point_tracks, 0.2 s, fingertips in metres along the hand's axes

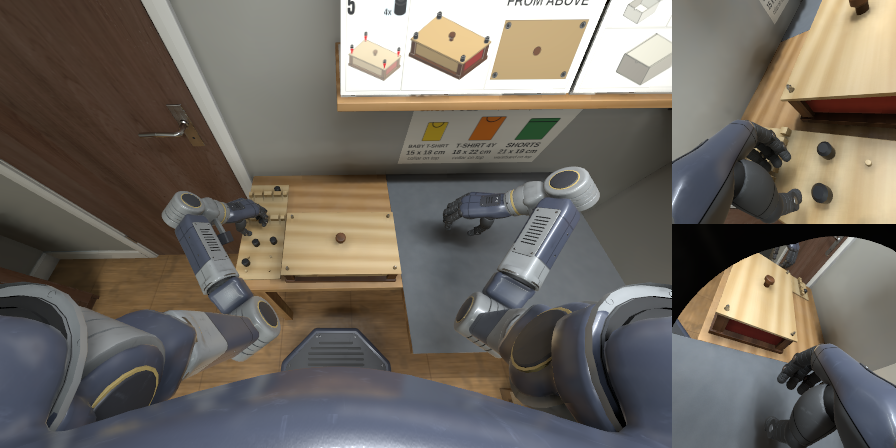R 337 12 657, 0 50 87, -92 -33 19, 42, tips 15 18 124, 21 75 126, 4 76 126, -13 76 122, -27 78 110. L -252 11 763, 1 50 87, -70 62 -35, 35, tips 15 -22 124, 21 -72 125, 4 -72 125, -13 -73 122, -28 -75 109. Base. Head 0 60. Camera 724, 0 -50 -87
0: (482.8, 202.1, 0.553)
1: (471.2, 231.4, 0.651)
2: (447.7, 223.6, 0.663)
3 thumb: (0.015, 0.018, 0.124)
4 index: (0.021, 0.075, 0.126)
5 middle: (0.004, 0.076, 0.126)
6 ring: (-0.013, 0.076, 0.122)
7 little: (-0.027, 0.078, 0.110)
10: (241.9, 205.2, 0.658)
11: (247.6, 232.1, 0.753)
12: (261.9, 221.2, 0.772)
13 thumb: (0.015, -0.022, 0.124)
14 index: (0.021, -0.072, 0.125)
15 middle: (0.004, -0.072, 0.125)
16 ring: (-0.013, -0.073, 0.122)
17 little: (-0.028, -0.075, 0.109)
base: (0.000, 0.000, 0.000)
head: (0.001, 1.048)

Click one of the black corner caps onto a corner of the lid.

0: (482.9, 202.1, 0.553)
1: (471.3, 231.4, 0.651)
2: (447.7, 223.6, 0.663)
5 middle: (0.004, 0.075, 0.126)
6 ring: (-0.013, 0.075, 0.122)
10: (241.3, 206.8, 0.656)
11: (247.3, 233.8, 0.751)
12: (261.3, 222.5, 0.770)
13 thumb: (0.015, -0.022, 0.125)
